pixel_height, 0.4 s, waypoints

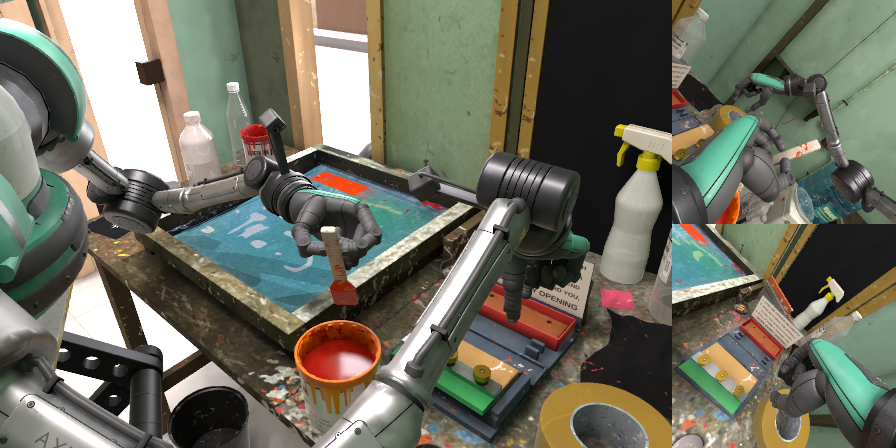R 187 400 480, -1 100 1, 56 0 83, 18, tips 15 23 124, 15 70 126, 6 43 74, -10 40 66, -22 39 59. L -24 325 478, -7 9 -99, -100 -1 7, 4, tips 17 -34 107, 18 -60 109, 7 -45 62, -10 -43 56, -22 -42 51. Base. Camera 597, -3 51 86, 100 7 0

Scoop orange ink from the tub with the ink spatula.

R520299196t500500500i500500500m500500500r500500500l501500500 L323275263498507499496t502487493i502511494m500501501r500500500l500500500 B500500500
